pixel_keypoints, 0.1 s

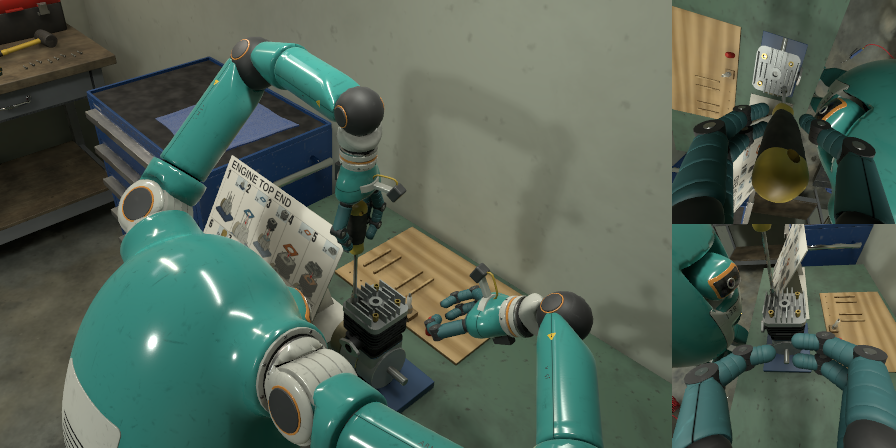R 170 149 1021, -59 10 80, 71 -41 57, 16, tips 0 -17 129, 12 16 130, -12 16 131. L 35 20 1051, 0 80 60, -60 48 -63, 32, tips 0 26 145, 12 -24 147, -12 -23 146. Base. Camera 1017, 0 -80 -60

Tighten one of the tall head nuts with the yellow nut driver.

R658635500593642498608624501t500499500i500500500m500500500 L520427500517531494521500506t500501500i500500500m500500500 B500500500
